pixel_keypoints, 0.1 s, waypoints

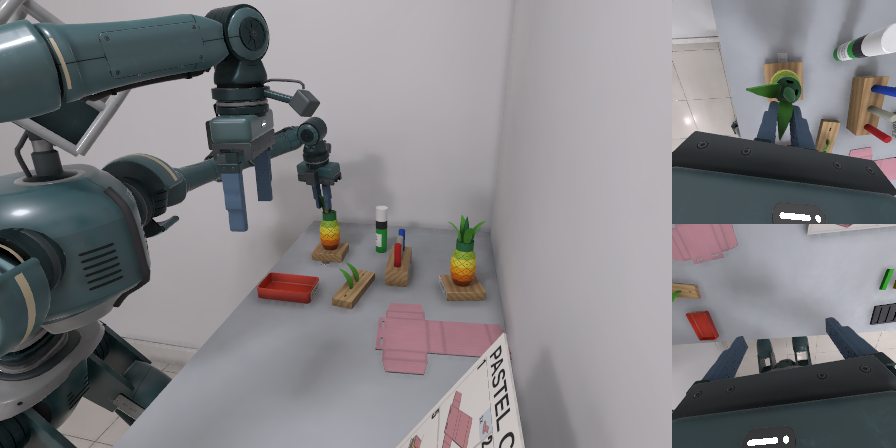R -111 -25 576, 3 93 35, -11 36 -93, 110. L -34 -55 1196, 13 86 49, 86 16 -49, 18. Base. Camera 535, -3 -94 -35

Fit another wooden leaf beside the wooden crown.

R407334500 L481410501490470505484469497 B500500500
